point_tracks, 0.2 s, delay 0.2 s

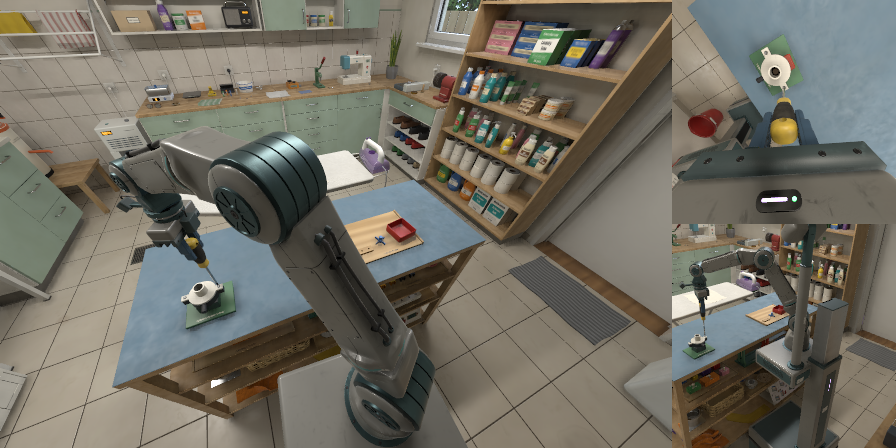R -364 66 576, 1 73 69, -1 -69 73, 31. Base. Head -18 44. Camera 707, 0 -72 -70
0: (169.0, 213.5, 0.494)
1: (188.7, 256.6, 0.558)
2: (197.7, 241.3, 0.595)
base: (0.000, 0.000, 0.000)
head: (-0.308, 0.770)

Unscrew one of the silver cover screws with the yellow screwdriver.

0: (170.9, 215.9, 0.500)
1: (190.1, 256.8, 0.567)
2: (199.0, 244.5, 0.597)
